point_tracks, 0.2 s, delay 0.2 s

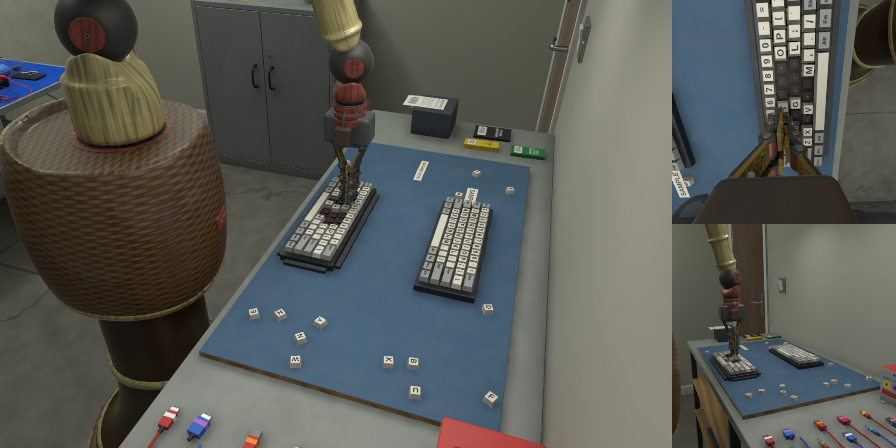R 26 -67 1132, 0 82 57, -94 -19 27, 0. Base. Camera 657, 0 -82 -57
0: (348.3, 139.4, 1.064)
1: (351.9, 192.1, 1.130)
2: (342.9, 190.5, 1.135)
base: (0.000, 0.000, 0.000)

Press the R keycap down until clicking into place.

0: (348.2, 145.5, 1.071)
1: (351.8, 197.5, 1.137)
2: (342.8, 195.8, 1.142)
